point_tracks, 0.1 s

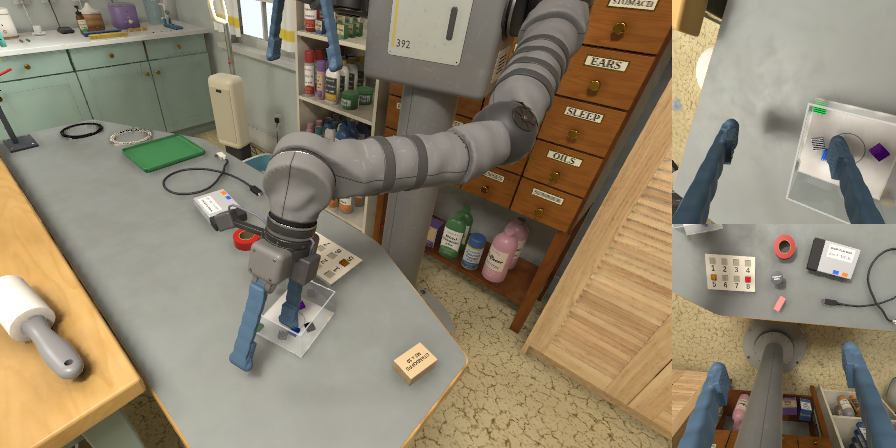R -61 -309 687, -3 80 60, -87 -31 38, 124. L -100 163 537, -24 90 37, 44 -24 87, 99. Camera 495, 3 -80 -60
0: (300.9, -18.9, 0.615)
1: (336.1, 63.6, 0.659)
2: (271.4, 52.5, 0.714)
10: (281.8, 264.4, 0.492)
11: (289.1, 316.2, 0.588)
12: (239.4, 357.5, 0.485)

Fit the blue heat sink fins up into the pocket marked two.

0: (300.7, -18.8, 0.615)
1: (336.0, 63.7, 0.659)
2: (271.3, 52.6, 0.714)
10: (280.4, 263.4, 0.499)
11: (287.3, 315.1, 0.594)
12: (238.0, 355.4, 0.490)
